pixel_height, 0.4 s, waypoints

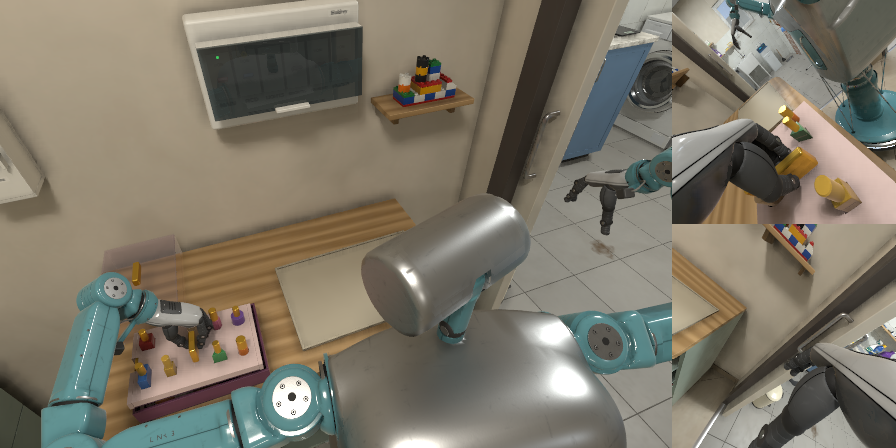R 555 571 662, 0 100 0, -19 0 98, 96, tips 15 -12 123, 21 106 124, 4 106 125. L -335 731 447, -1 100 -2, -92 -2 -39, 9, tips 15 -34 124, 25 -56 126, 6 -58 125. Base. Camera 826, -2 66 75, 100 3 0

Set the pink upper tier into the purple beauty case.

R586212255500500500500 L196339094500500500491t505480493i497512495m500508497 B500500500
